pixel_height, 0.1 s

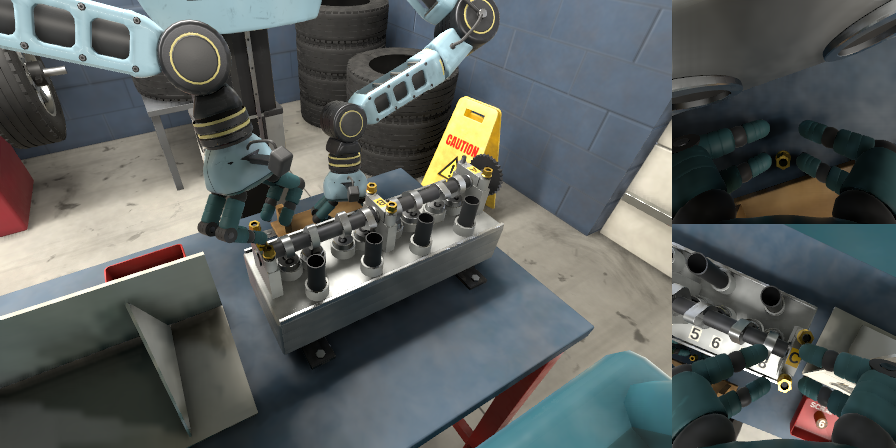R -90 333 351, 23 96 -18, -61 0 -79, 26, tips 19 -21 109, 19 21 109, -19 21 109, -19 -21 109. L 22 509 544, 5 95 -29, -99 0 -15, 24, tips 19 20 109, 19 -20 109, -19 -20 109, -19 20 109. Base. Camera 509, 0 66 75, 100 0 0

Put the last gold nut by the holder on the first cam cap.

R267235176500500500501t500501500i500500500m500500500r500500500 L346233000500500500491t500495500i500505500m500505500r500495500 B500500500
